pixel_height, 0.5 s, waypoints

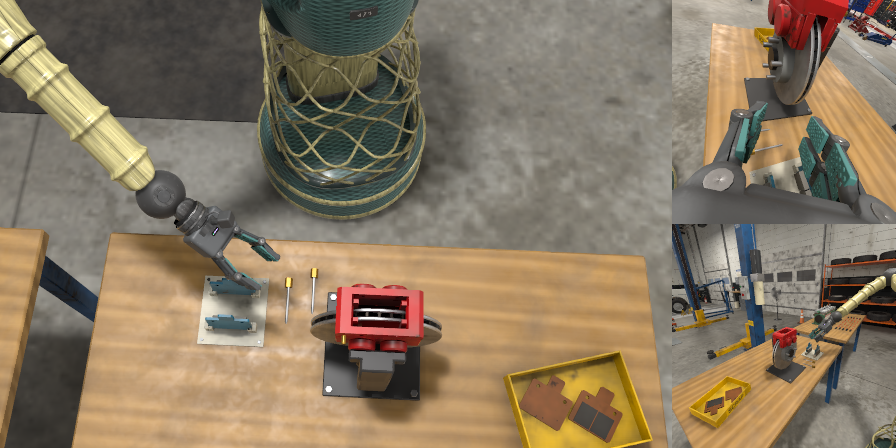R -155 1240 392, 71 56 -42, -51 -1 -86, 54. Base. Camera 1435, -1 93 36, 100 1 0

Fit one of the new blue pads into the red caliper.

R210308158500444501500 B500500500
